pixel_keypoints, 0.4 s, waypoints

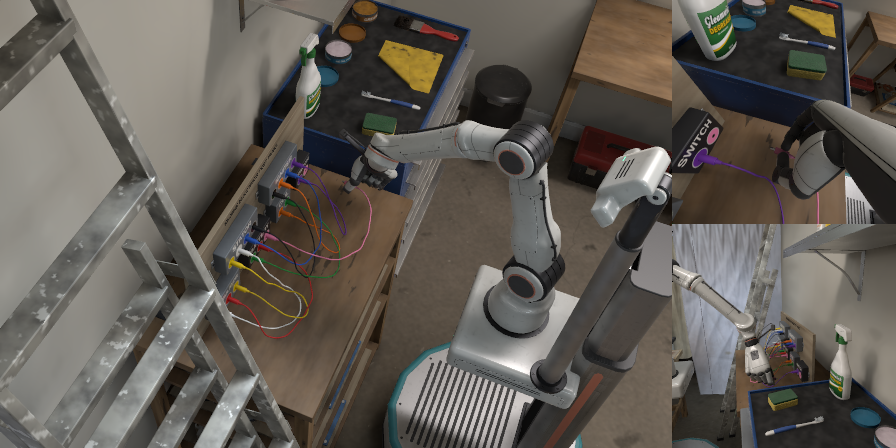R 40 -105 2195, -49 60 63, 44 -46 77, 0, tips 26 54 154, 27 80 156, 9 64 89, -14 62 79, -31 59 72. Base. Camera 1737, 5 -61 -79

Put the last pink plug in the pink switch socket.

R514391509491437506494433506t503516492i502486492m500500500r499500500l501500500
